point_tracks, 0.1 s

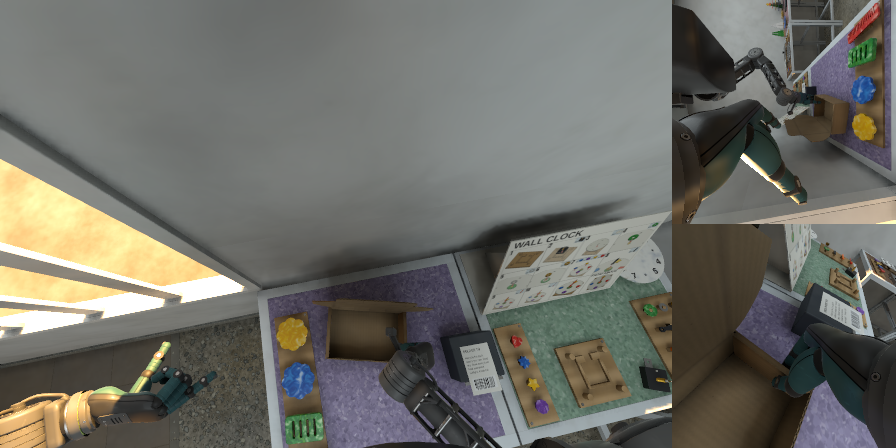R 192 342 793, -22 25 94, 97 -2 23, 0, tips 18 34 124, 16 53 125, 6 45 63, -10 43 56. L -283 263 541, 42 -48 77, -90 -33 29, 72, tips 15 12 123, 15 -106 124, 6 -43 75, -10 -40 66. Base. Head -11 69. Camera 903, 0 -36 -93
0: (426.5, 353.6, 0.679)
1: (400.7, 346.1, 0.790)
2: (407.3, 345.2, 0.795)
3: (0.018, 0.034, 0.124)
4: (0.016, 0.053, 0.125)
5: (0.006, 0.045, 0.063)
6: (-0.010, 0.043, 0.056)
10: (123.2, 426.4, 0.449)
11: (168.4, 350.3, 0.554)
12: (204.5, 373.2, 0.528)
13: (0.015, 0.012, 0.123)
14: (0.015, -0.106, 0.124)
15: (0.006, -0.043, 0.075)
16: (-0.010, -0.040, 0.066)
base: (0.000, 0.000, 0.000)
head: (-0.199, 1.200)

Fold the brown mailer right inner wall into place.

0: (426.6, 351.5, 0.681)
1: (400.3, 345.9, 0.790)
2: (406.7, 344.2, 0.796)
3: (0.020, 0.062, 0.112)
4: (0.021, 0.027, 0.112)
6: (-0.010, 0.044, 0.056)
10: (123.2, 426.4, 0.449)
11: (168.6, 350.3, 0.554)
12: (204.5, 373.1, 0.528)
15: (0.006, -0.043, 0.074)
